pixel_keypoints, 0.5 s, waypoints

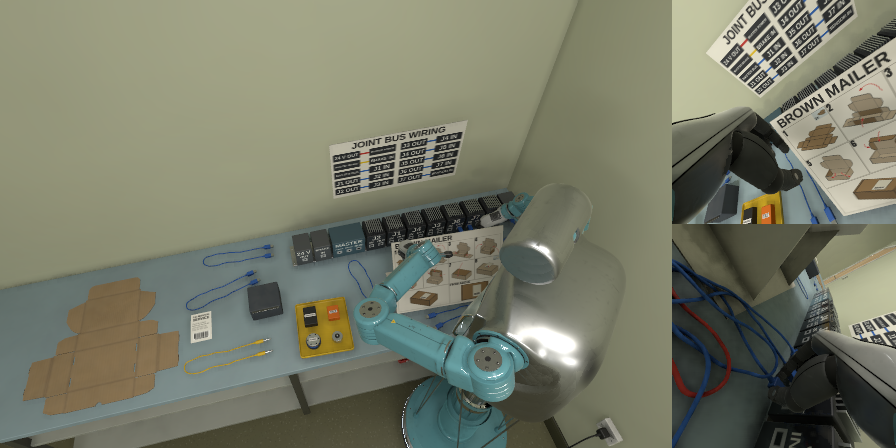R 628 23 1803, -5 36 93, -98 17 -12, 3, tips 16 33 124, 16 58 126, 6 45 63. L 248 134 1447, 6 63 78, 40 70 -59, 17, tips 15 -25 124, 15 -69 125, 7 -43 74. Base. Camera 1492, -5 -63 -78

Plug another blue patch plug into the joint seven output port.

R654489503644505502642505502t502516495i503483493m500500500 L573525500572560502569552498t500500500i500500500m500500500 B500500500
